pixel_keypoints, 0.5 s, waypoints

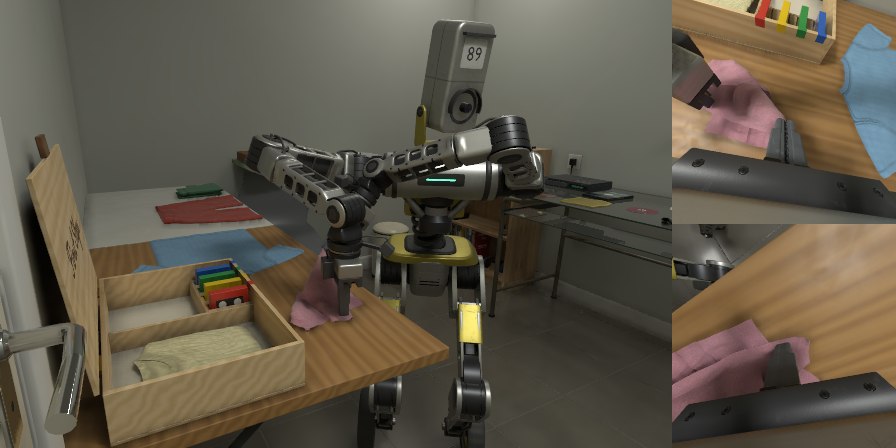R 15 174 898, -1 95 31, 21 30 -93, 0. L -19 50 1024, -58 81 -8, -46 -25 85, 2. Base. Camera 423, 1 -96 -27

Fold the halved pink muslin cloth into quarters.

R507539498503611516509630480 L520469500488528503494534497 B500500500
